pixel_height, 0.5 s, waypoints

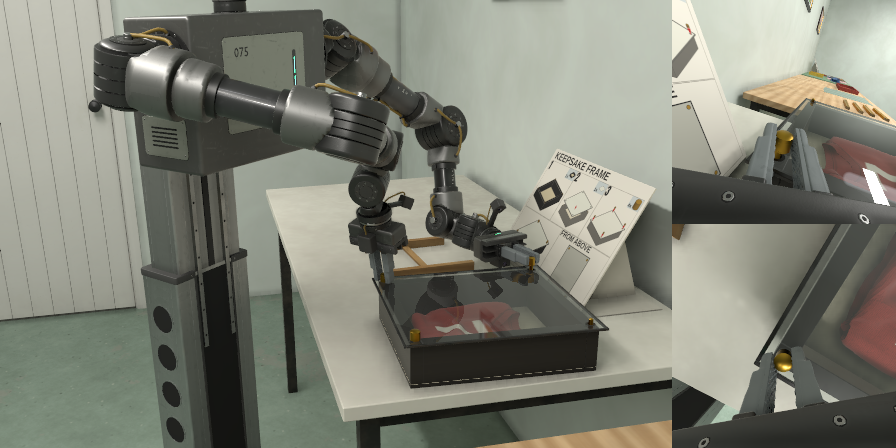R 79 538 1380, 13 98 18, 77 2 -63, 17. L 386 529 1426, 43 -1 -90, -90 -1 -43, 17. Base. Camera 639, -1 29 96, 100 4 0

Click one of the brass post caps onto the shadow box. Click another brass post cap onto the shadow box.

R383273103500500500490 L529259105500500500490 B500500500
